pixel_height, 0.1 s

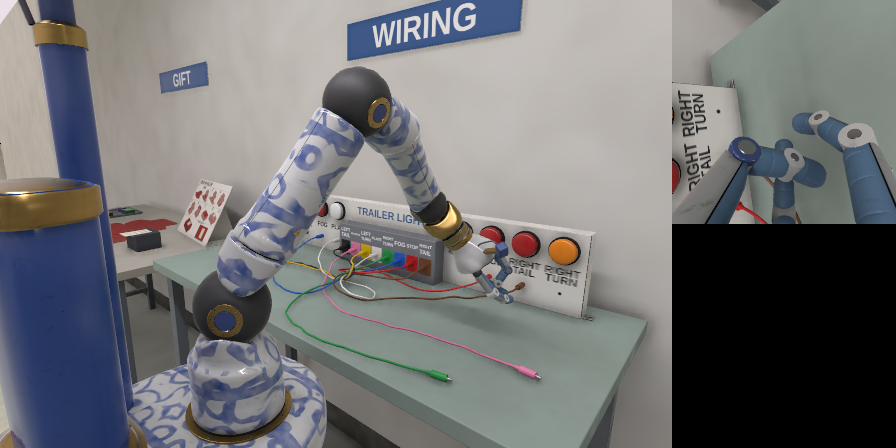R 356 329 799, 68 73 -4, -73 69 6, 24, tips 0 26 111, 15 9 146, -15 9 146. Base. Camera 426, 0 22 98, 100 1 0

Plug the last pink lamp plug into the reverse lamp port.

R505296095499519501499t500500500i500500500m500500500 B500500500
